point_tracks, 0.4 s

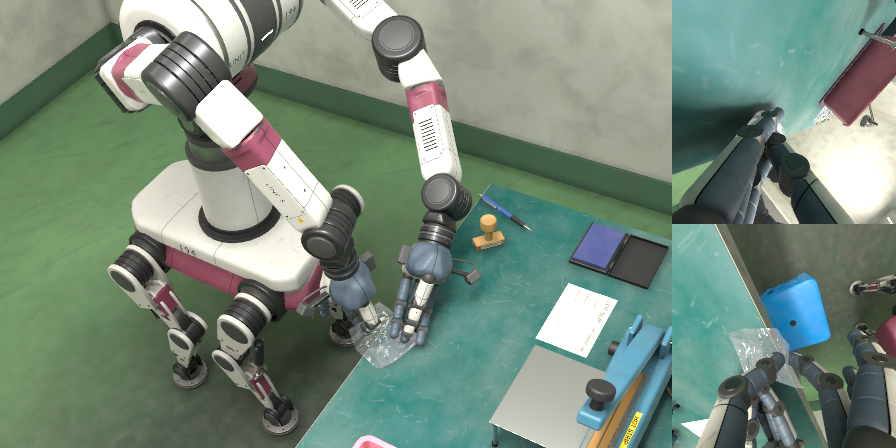R 45 171 1591, 24 69 68, -63 -42 65, 0, tips 0 -8 146, 23 78 145, 0 8 149, -23 77 145. L 127 175 1578, -28 95 -16, 15 -12 -98, 0, tips 0 -17 145, 23 -9 155, 0 -25 158, -23 -10 155. Camera 1268, -12 -71 -69
0: (345.0, 277.4, 1.509)
1: (365.1, 326.1, 1.585)
2: (357.5, 320.3, 1.598)
3: (0.000, -0.008, 0.146)
4: (0.023, 0.078, 0.145)
5: (0.000, 0.008, 0.149)
6: (-0.023, 0.077, 0.145)
10: (428.7, 259.1, 1.598)
11: (411.4, 326.7, 1.569)
12: (408.8, 326.8, 1.588)
13: (0.000, -0.017, 0.145)
14: (0.023, -0.009, 0.155)
15: (0.000, -0.025, 0.158)
16: (-0.023, -0.010, 0.155)

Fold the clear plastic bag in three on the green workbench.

0: (347.5, 278.9, 1.504)
1: (366.0, 326.4, 1.583)
2: (358.3, 320.3, 1.595)
3: (0.000, 0.003, 0.142)
4: (0.023, 0.079, 0.145)
5: (0.000, -0.010, 0.141)
10: (428.6, 259.7, 1.598)
11: (411.3, 327.3, 1.569)
12: (408.7, 327.4, 1.589)
13: (0.000, -0.034, 0.134)
15: (0.000, 0.026, 0.139)
